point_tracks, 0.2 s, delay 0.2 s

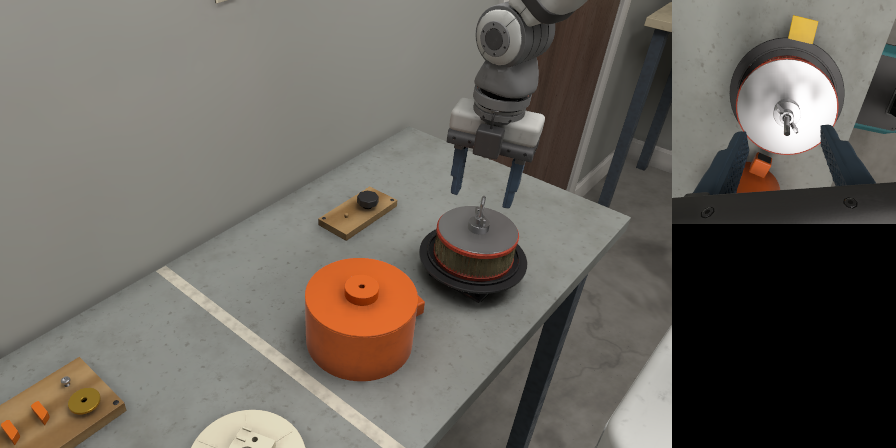R 203 -46 852, -2 79 61, 91 27 -32, 62. Base. Camera 632, 1 -80 -60
0: (497.5, 111.4, 0.780)
1: (452.9, 182.4, 0.866)
2: (511.0, 197.5, 0.839)
base: (0.000, 0.000, 0.000)

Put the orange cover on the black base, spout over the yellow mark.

0: (461.0, 100.4, 0.722)
1: (415.7, 184.9, 0.794)
2: (478.9, 186.0, 0.795)
